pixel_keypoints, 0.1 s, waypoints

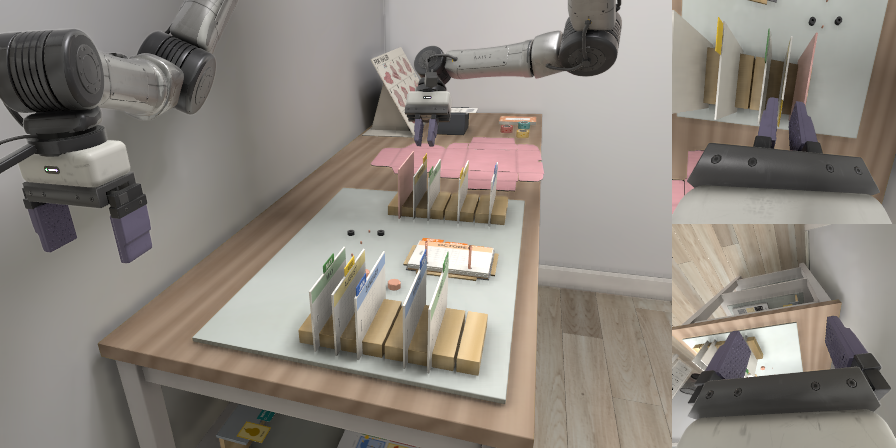R -256 17 544, 6 91 40, -94 -9 34, 94. L 198 -191 1144, -15 98 -17, -94 -8 34, 18. Base. Camera 1224, -6 -91 -40

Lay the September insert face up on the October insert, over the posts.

R230356500 L593297500579371500595372500 B501500500
